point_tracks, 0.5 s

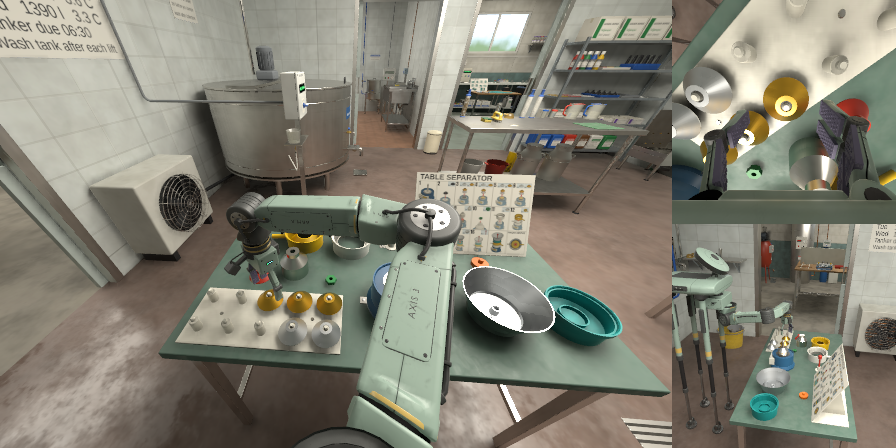R -190 174 631, 0 81 58, -73 -40 56, 86. Base. Camera 587, 0 -81 -58
0: (259.1, 253.5, 0.562)
1: (278.5, 295.7, 0.602)
2: (257.4, 274.9, 0.661)
base: (0.000, 0.000, 0.000)

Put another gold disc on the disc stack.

0: (261.2, 267.7, 0.591)
1: (279.5, 307.0, 0.631)
2: (259.3, 286.0, 0.690)
